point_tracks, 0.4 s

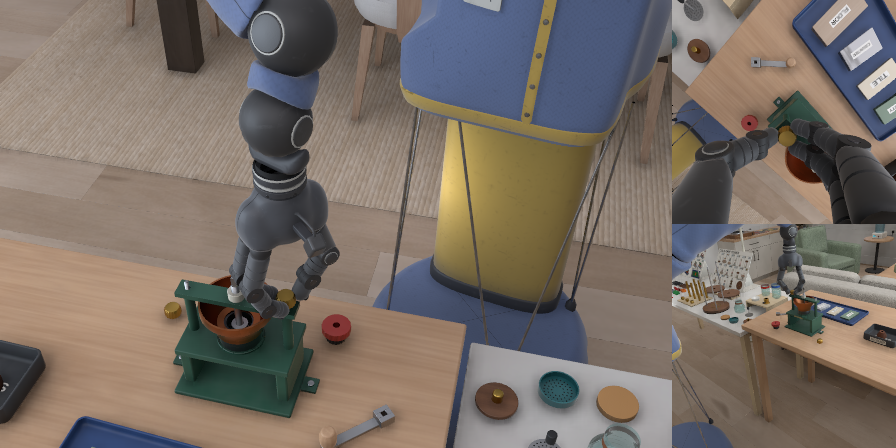R -61 86 1014, 1 74 67, -88 33 -35, 13, tips 0 -18 176, 15 18 177, -15 17 177. Camera 925, 0 -74 -67
0: (282.0, 220.9, 0.934)
1: (298.5, 286.6, 1.020)
2: (275.2, 295.9, 1.009)
3: (0.000, -0.018, 0.176)
4: (0.015, 0.018, 0.177)
5: (-0.015, 0.017, 0.177)

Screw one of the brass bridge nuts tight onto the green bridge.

0: (282.6, 221.6, 0.933)
1: (295.6, 291.2, 1.015)
2: (279.9, 292.8, 1.013)
3: (0.000, -0.009, 0.172)
4: (0.015, 0.010, 0.175)
5: (-0.015, 0.012, 0.175)
